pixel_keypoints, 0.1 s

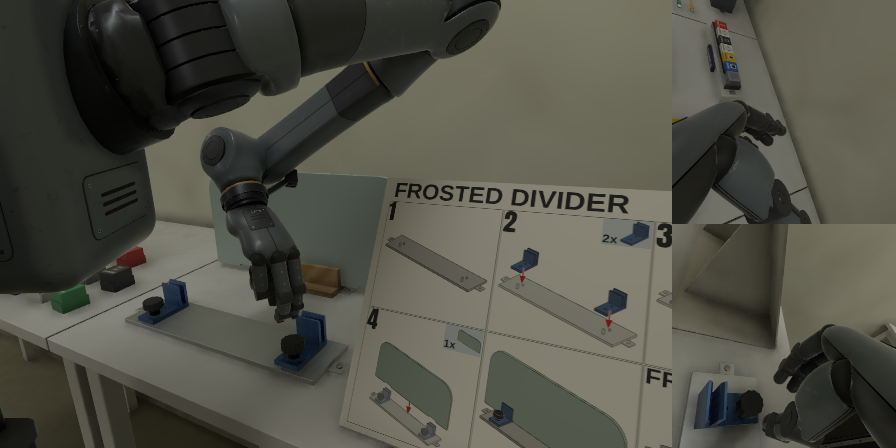R -76 107 590, 5 96 26, 48 20 -85, 33, tips 17 21 124, 26 70 125, 6 71 125, -13 40 66. L -445 -234 848, 79 19 58, 61 -23 -76, 96, tips 17 13 122, 29 -106 123, 6 -107 125, -18 -107 121. Base. Camera 363, -5 -96 -28

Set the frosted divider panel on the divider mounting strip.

R418452496418576483434589496t500503500i500497499m500498499r500500500 L203288502282301502269340501 B500500500
